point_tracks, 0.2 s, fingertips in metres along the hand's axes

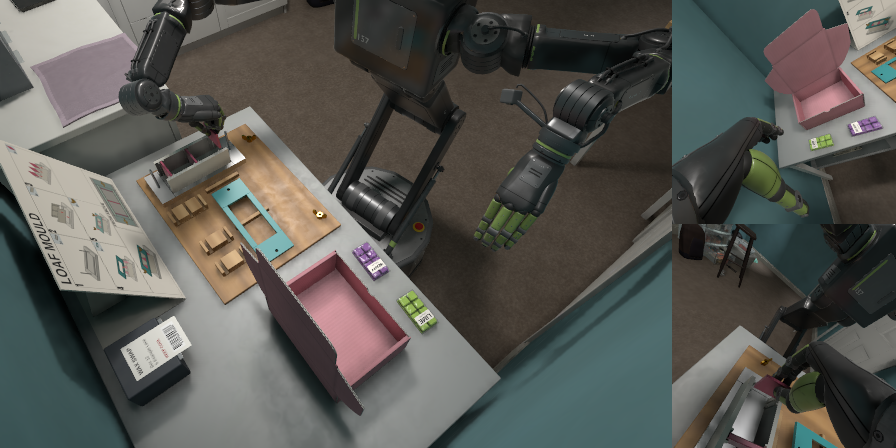R -313 -237 1094, 6 46 88, 78 -57 25, 1, tips 15 38 124, 24 53 126, 6 55 125, -10 43 56, -22 42 51. L 291 -16 789, -3 52 85, 63 -65 42, 96, tips 15 12 123, 21 -106 124, 4 -106 125, -13 -107 122, -28 -104 102. Base. Camera 942, 3 -53 -85
0: (193.2, 93.7, 0.988)
1: (206.2, 130.6, 1.092)
2: (213.4, 126.3, 1.097)
3 thumb: (0.015, 0.038, 0.124)
4 index: (0.024, 0.053, 0.126)
5 middle: (0.006, 0.055, 0.125)
6 ring: (-0.010, 0.043, 0.056)
7 little: (-0.022, 0.042, 0.051)
10: (522.7, 173.0, 0.686)
11: (511.1, 194.2, 0.813)
12: (480.9, 235.8, 0.764)
13 thumb: (0.015, 0.012, 0.123)
14 index: (0.021, -0.106, 0.124)
15 middle: (0.004, -0.106, 0.125)
16 ring: (-0.013, -0.107, 0.122)
17 little: (-0.028, -0.104, 0.102)
base: (0.000, 0.000, 0.000)

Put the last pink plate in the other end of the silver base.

0: (193.5, 94.1, 0.992)
1: (206.5, 130.8, 1.095)
2: (213.3, 126.7, 1.100)
3 thumb: (0.017, 0.053, 0.118)
4 index: (0.022, 0.044, 0.122)
5 middle: (0.005, 0.049, 0.122)
6 ring: (-0.011, 0.043, 0.056)
7 little: (-0.021, 0.041, 0.051)
10: (522.7, 172.8, 0.686)
11: (511.1, 194.1, 0.813)
12: (481.0, 235.7, 0.764)
